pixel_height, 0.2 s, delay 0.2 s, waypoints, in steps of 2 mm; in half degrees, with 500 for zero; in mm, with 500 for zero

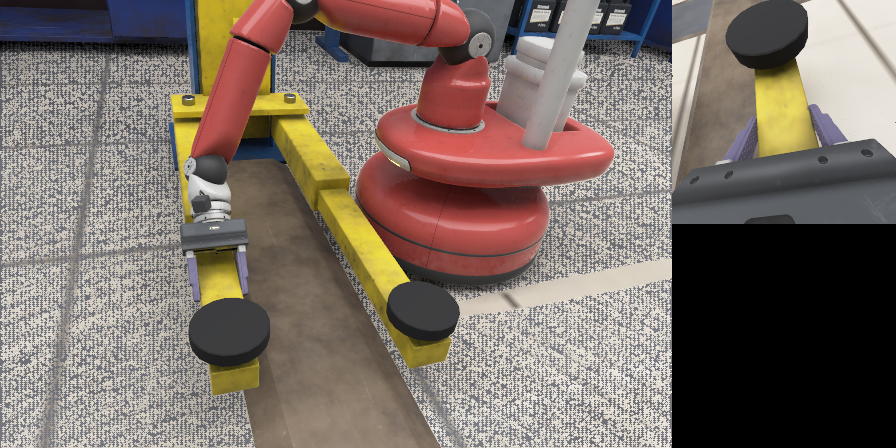R -144 558 617, 24 64 -73, -95 0 -31, 68. Camera 686, 5 55 84, 100 -9 0

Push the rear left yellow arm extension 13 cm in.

R218287064502500500542
